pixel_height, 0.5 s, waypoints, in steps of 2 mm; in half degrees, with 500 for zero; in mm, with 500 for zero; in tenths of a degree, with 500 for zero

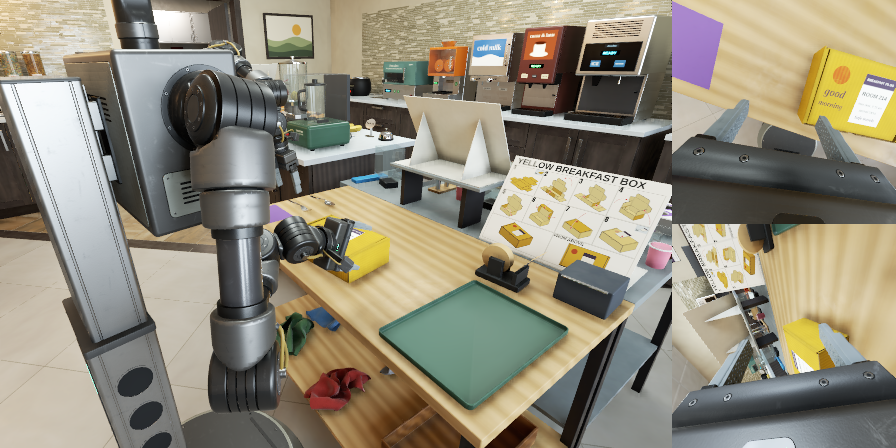R 50 415 791, 66 42 63, -31 91 -28, 90. L -160 366 1128, 15 98 15, 69 0 -73, 90. Base. Camera 1349, -1 41 91, 100 2 0

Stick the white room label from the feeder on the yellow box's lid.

done
